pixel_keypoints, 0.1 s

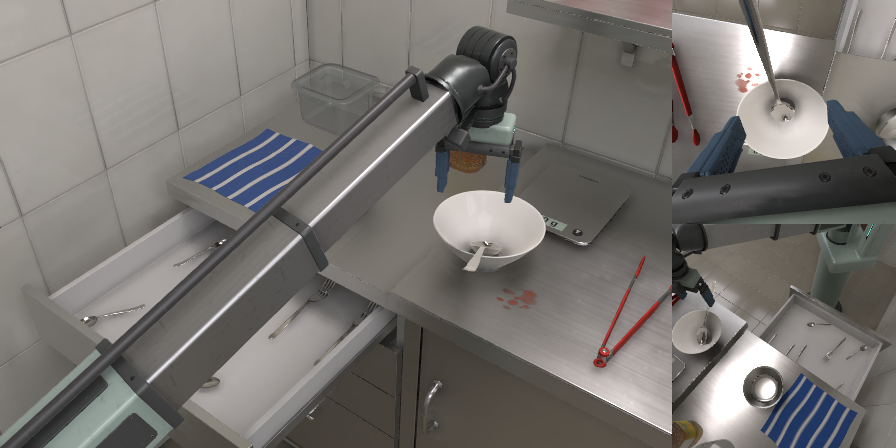R 216 -58 1141, 4 80 60, -94 -17 29, 94. Camera 1033, -3 -79 -61

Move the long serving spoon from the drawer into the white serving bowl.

done
